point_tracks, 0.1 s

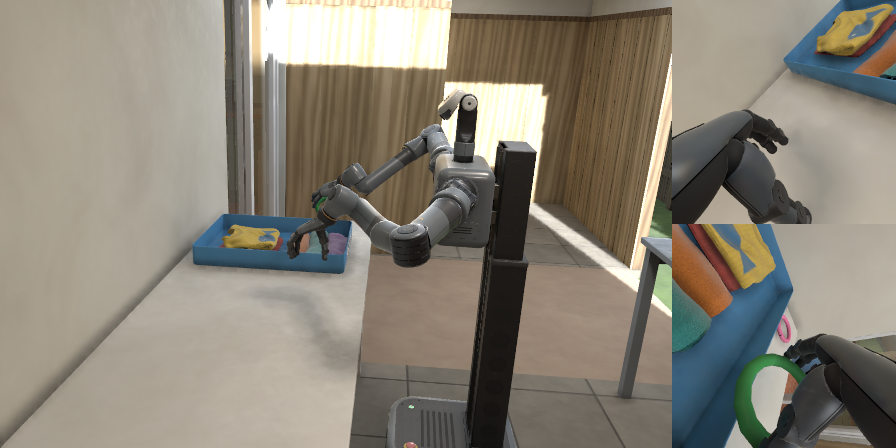R -28 -76 2456, 2 64 77, -98 -14 15, 96, tips 18 -17 120, 30 111 121, 6 113 121, -18 106 121. L -82 94 1836, -2 95 30, 95 11 -30, 80, tips 16 1 123, 28 -95 125, 6 -95 125, -17 -95 121. Base. Camera 1605, 3 -95 -30
0: (327.5, 185.2, 2.364)
1: (341.9, 206.9, 2.448)
2: (314.9, 203.1, 2.465)
3: (0.018, -0.017, 0.120)
4: (0.030, 0.111, 0.121)
5: (0.006, 0.113, 0.121)
6: (-0.018, 0.106, 0.121)
10: (309.3, 216.5, 1.800)
11: (324.0, 255.2, 1.821)
12: (294.3, 251.1, 1.850)
13: (0.016, 0.001, 0.123)
14: (0.028, -0.095, 0.125)
15: (0.006, -0.095, 0.125)
16: (-0.017, -0.095, 0.121)
base: (0.000, 0.000, 0.000)

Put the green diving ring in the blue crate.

0: (327.1, 191.1, 2.333)
1: (342.4, 209.7, 2.426)
2: (314.8, 207.1, 2.439)
3: (0.018, 0.001, 0.124)
4: (0.029, 0.093, 0.126)
5: (0.006, 0.105, 0.123)
6: (-0.018, 0.103, 0.122)
10: (309.2, 216.5, 1.800)
11: (323.9, 255.2, 1.821)
12: (294.2, 251.1, 1.851)
13: (0.017, 0.001, 0.123)
14: (0.028, -0.094, 0.125)
15: (0.006, -0.094, 0.125)
